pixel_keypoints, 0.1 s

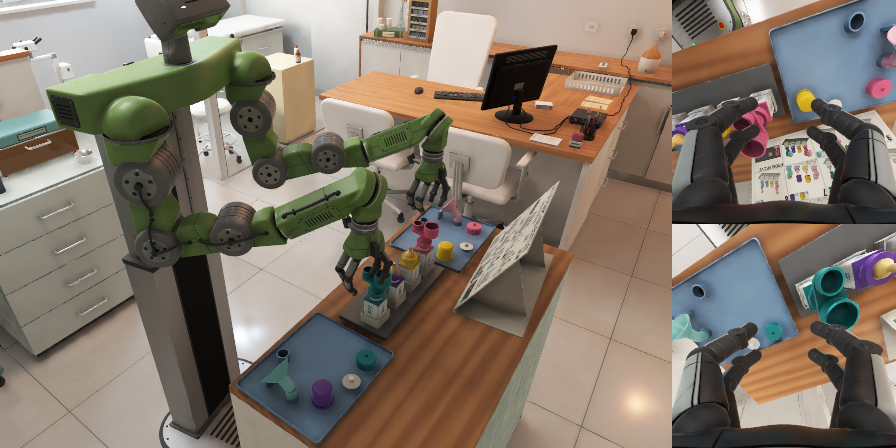R 66 136 1157, 1 84 55, 87 -28 41, 58, tips 18 -37 147, 18 37 146, -18 37 146, -18 -37 147. L 276 -59 1460, 1 84 54, 80 -33 51, 58, tips 19 37 146, 18 -37 146, -18 -38 146, -18 37 146. Base. Camera 952, -1 -84 -55

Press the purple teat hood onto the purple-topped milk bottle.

R517559480500628479532610482t500500500i500500500m500501500r500500500 L603431520605477518590487521t500500500i500500500m500500500r500501500 B500500500
